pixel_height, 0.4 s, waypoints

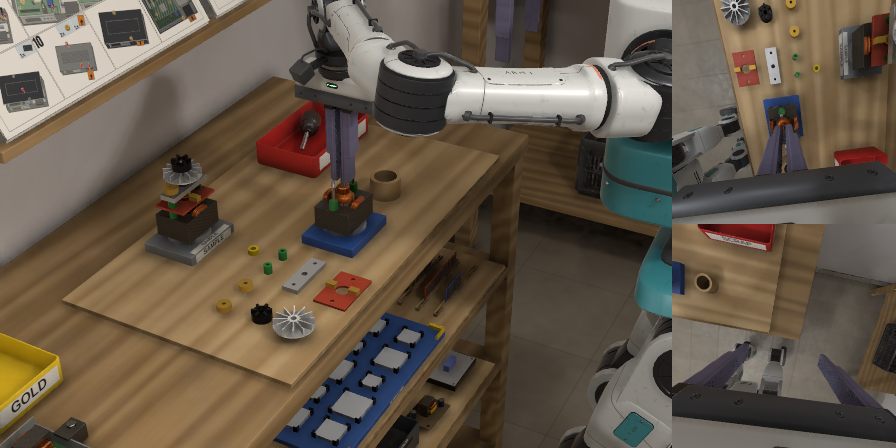R 283 750 1736, 0 100 0, 46 0 89, 128. L -11 835 1455, 0 100 0, -87 0 50, 8. Base. Camera 955, -1 54 84, 100 3 0

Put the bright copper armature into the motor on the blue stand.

R517037205 L342172117500500500512 B500500500
